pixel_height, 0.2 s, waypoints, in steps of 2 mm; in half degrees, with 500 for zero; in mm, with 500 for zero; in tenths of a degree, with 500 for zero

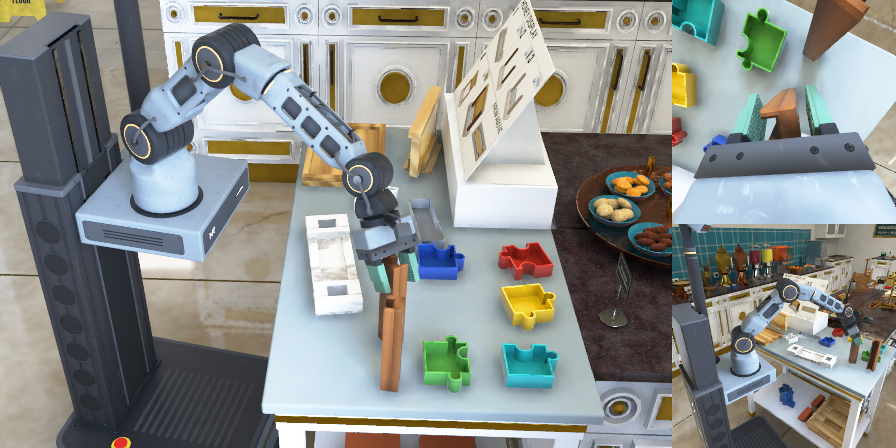R 103 899 1110, 26 86 -44, -86 0 -52, 49. Base. Camera 1909, 0 58 82, 100 0 0

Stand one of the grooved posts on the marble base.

R395279505500500500460 B500500500
